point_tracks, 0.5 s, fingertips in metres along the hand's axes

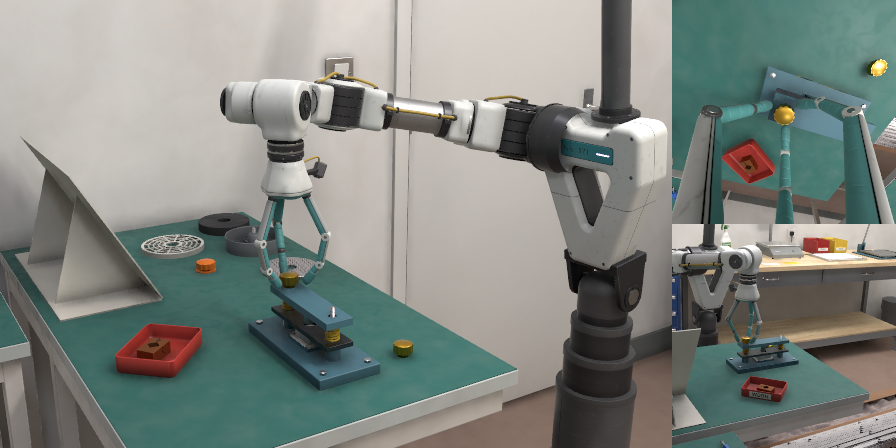R -79 88 1397, 1 96 30, 33 28 -90, 43, tips 0 -27 199, 25 14 199, -23 16 199. Camera 607, -1 -95 -30
0: (286.2, 207.0, 1.362)
1: (282.9, 269.4, 1.426)
2: (293.3, 281.9, 1.369)
3 thumb: (0.000, -0.027, 0.199)
4 index: (0.025, 0.014, 0.199)
5 middle: (-0.023, 0.016, 0.199)

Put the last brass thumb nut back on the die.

0: (289.4, 184.3, 1.348)
1: (284.7, 248.5, 1.411)
2: (298.2, 259.9, 1.355)
3 thumb: (0.000, -0.028, 0.200)
4 index: (0.024, 0.014, 0.199)
5 middle: (-0.024, 0.015, 0.199)
